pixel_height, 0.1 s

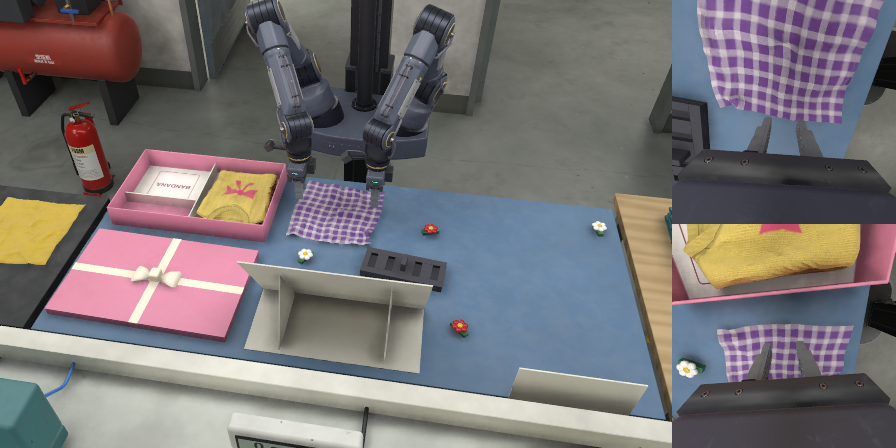R -99 1140 1351, 0 100 0, 17 0 99, 35. L 117 1140 1314, 0 100 0, 16 0 99, 35. Base. Camera 1213, 0 69 73, 100 0 0

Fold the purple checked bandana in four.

R300190070500501500500 L374199069500500500500 B500500500
